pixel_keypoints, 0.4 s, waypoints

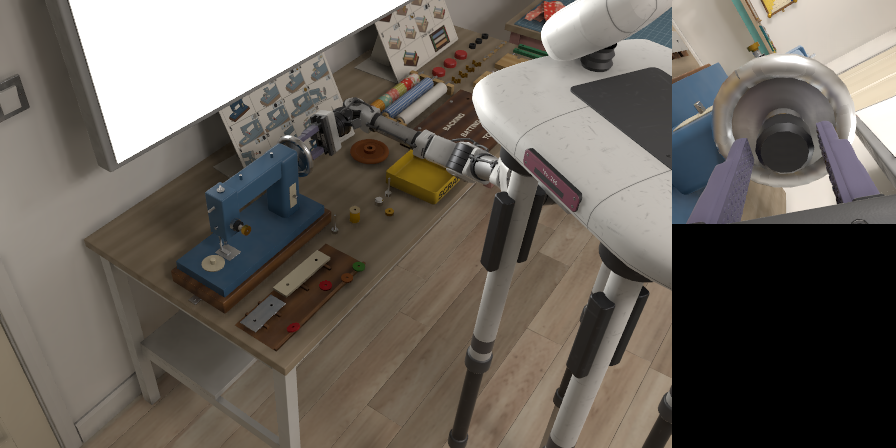R -85 -193 1816, -60 53 -60, -21 -83 -52, 48. Base. Camera 1266, 0 -75 -66

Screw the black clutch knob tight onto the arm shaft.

R494357500470403499464372501
